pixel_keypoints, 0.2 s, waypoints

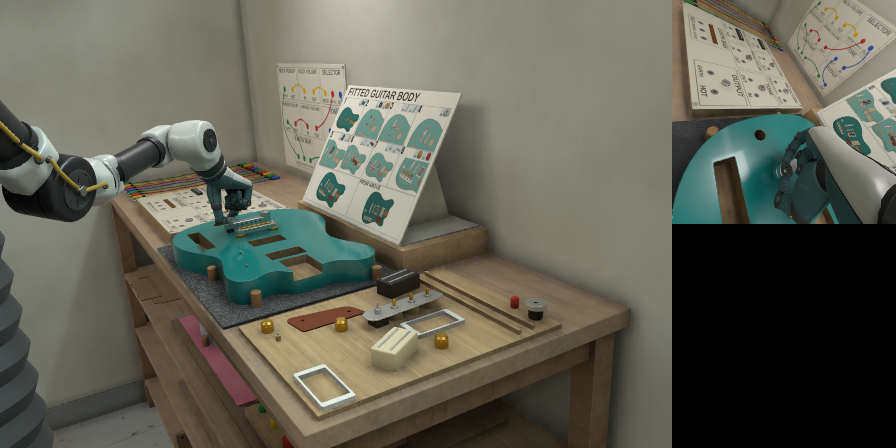R -227 -1 1279, 7 95 30, 35 -31 88, 7, tips 14 32 107, 19 64 109, 7 45 62, -10 43 56, -22 42 51. Base. Camera 1272, -7 -95 -30

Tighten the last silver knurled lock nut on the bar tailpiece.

R385415500390500502395496498t508521487i503478485m500500500r500500500l500500500 B500500500
